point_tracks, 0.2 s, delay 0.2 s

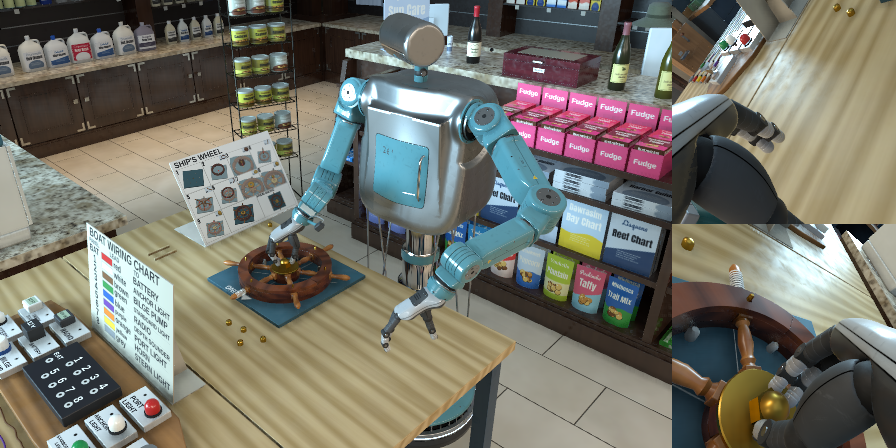R -153 108 1782, 2 88 47, -100 6 -6, 24, tips 16 27 124, 22 67 125, 4 65 125. L 168 262 1362, 3 88 47, 97 -14 20, 96, tips 15 11 123, 21 -104 125, 4 -104 125. Base. Camera 991, -3 -88 -47
0: (281.1, 223.8, 1.726)
1: (291.2, 258.9, 1.783)
2: (276.2, 259.8, 1.781)
3: (0.016, 0.027, 0.124)
4: (0.022, 0.067, 0.125)
5: (0.004, 0.065, 0.125)
10: (410.7, 294.3, 1.306)
11: (432.9, 333.6, 1.373)
12: (384.7, 342.5, 1.350)
13: (0.015, 0.011, 0.123)
14: (0.021, -0.104, 0.125)
15: (0.004, -0.104, 0.125)
base: (0.000, 0.000, 0.000)

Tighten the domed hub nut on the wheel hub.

0: (280.8, 223.9, 1.725)
1: (291.7, 258.1, 1.787)
2: (275.0, 260.8, 1.776)
3: (0.015, 0.023, 0.124)
4: (0.022, 0.070, 0.126)
5: (0.004, 0.069, 0.125)
10: (410.7, 294.3, 1.306)
11: (432.8, 333.6, 1.373)
12: (384.6, 342.5, 1.350)
15: (0.004, -0.105, 0.125)
